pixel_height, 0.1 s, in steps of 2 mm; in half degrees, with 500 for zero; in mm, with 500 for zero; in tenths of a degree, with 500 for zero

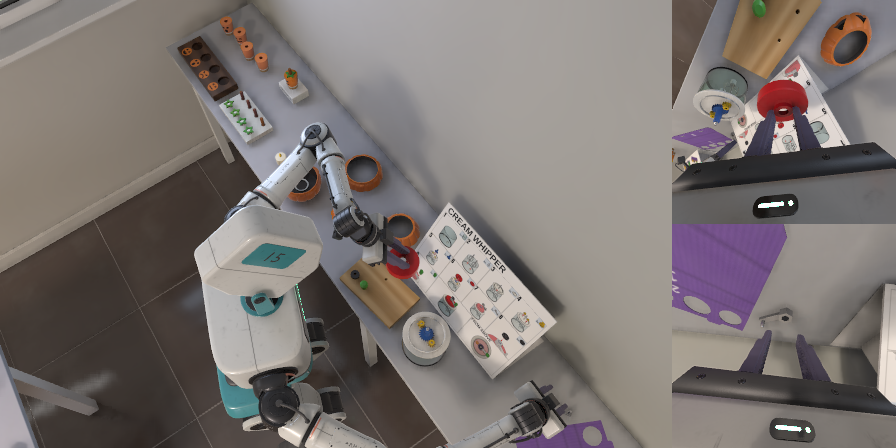R 455 1592 273, 52 80 31, -51 -1 86, 46. L 72 1448 629, 54 84 -3, 6 0 100, 33. Base. Camera 2479, -7 89 46, 100 8 0

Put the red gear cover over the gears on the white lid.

R554397444 L410273521500513499494 B500500500
